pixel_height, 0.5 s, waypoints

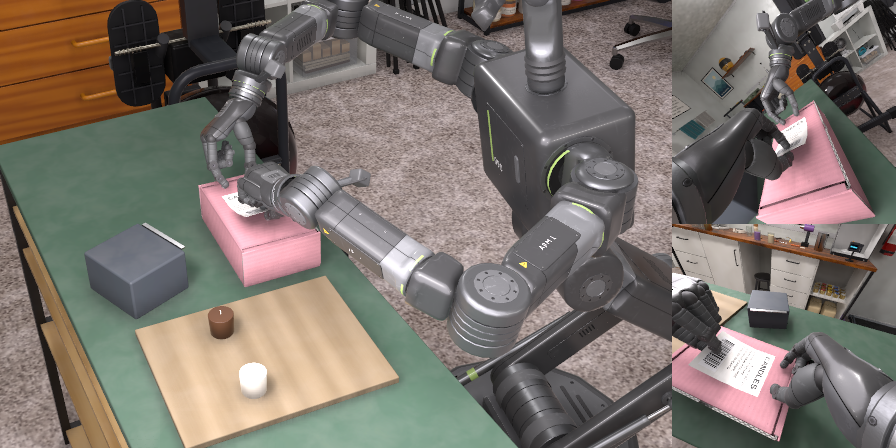R -177 904 1416, 21 88 -42, -89 -1 -46, 17, tips 16 24 125, 16 68 125, 6 44 75, -10 40 66, -21 39 59. L -116 894 1303, -23 90 37, 47 43 -77, 0, tips 16 -38 122, 17 -58 124, 7 -45 63, -10 -43 56, -22 -42 51. Base. Camera 988, 0 58 82, 100 0 0

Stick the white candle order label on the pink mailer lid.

R239185080501501500497t499504499i499497500m500500498r499500499l500500500 L269218082500500500500t500501501i500501500m500500500r500500500l500500500 B500500500
